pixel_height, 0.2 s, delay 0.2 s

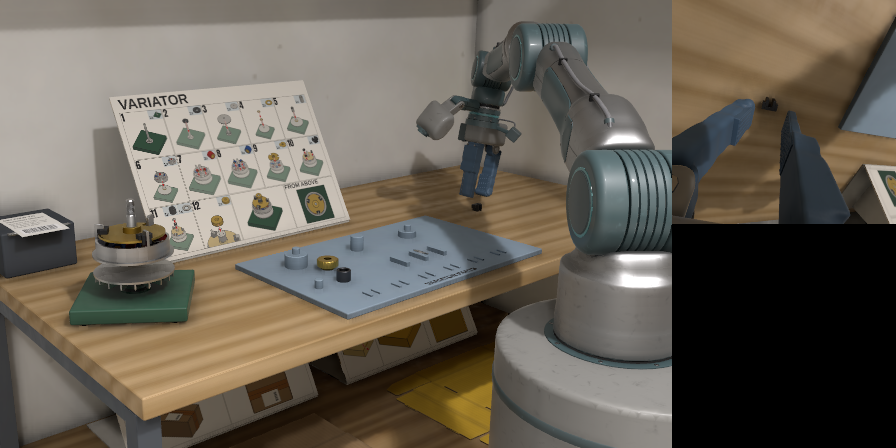R 279 417 1662, -16 98 -13, -75 -21 -63, 38. Base. Camera 460, 0 28 96, 100 -1 0

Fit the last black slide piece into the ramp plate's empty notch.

R467190043 B500500500
